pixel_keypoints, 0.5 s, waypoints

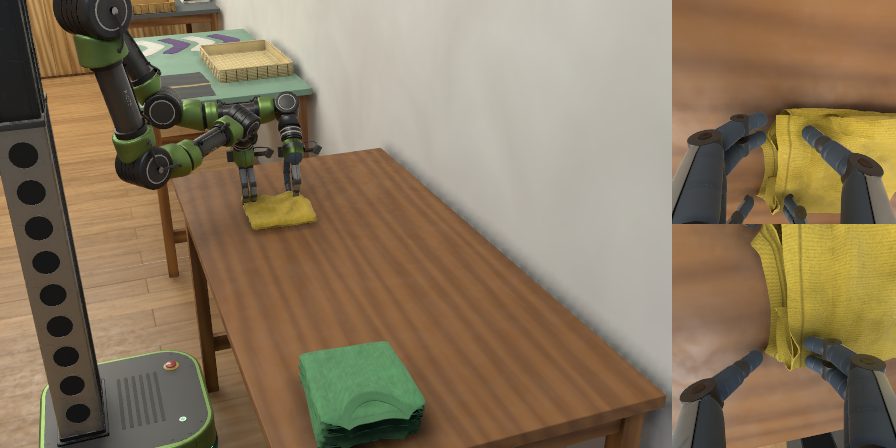R -251 -85 2169, 7 94 35, 25 32 -91, 45, tips 0 -32 145, 12 30 146, -12 30 147. L -120 -98 2186, 2 93 36, 24 34 -91, 38, tips 0 29 145, 12 -26 147, -12 -27 147. Base. Camera 876, -3 -90 -43

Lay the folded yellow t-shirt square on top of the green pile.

R407396501410451503413463499t500500500i500500500m500500500 L456391501459454503456447500t500500500i500500500m500500500 B500500500
